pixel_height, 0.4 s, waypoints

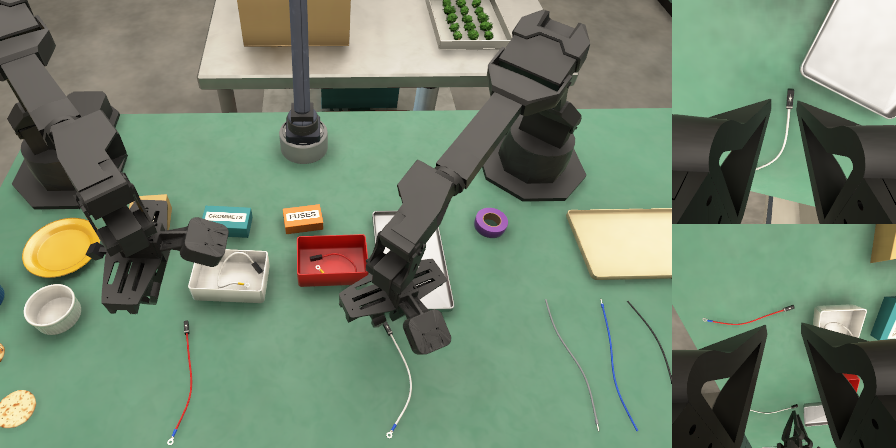R -240 594 355, -2 100 3, 2 -3 100, 31. L 85 697 365, 0 100 -1, 92 1 40, 23. Camera 736, 1 78 62, 100 -1 0

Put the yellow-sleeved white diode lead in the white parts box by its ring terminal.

R232255096497510497483 L385319039500500500499
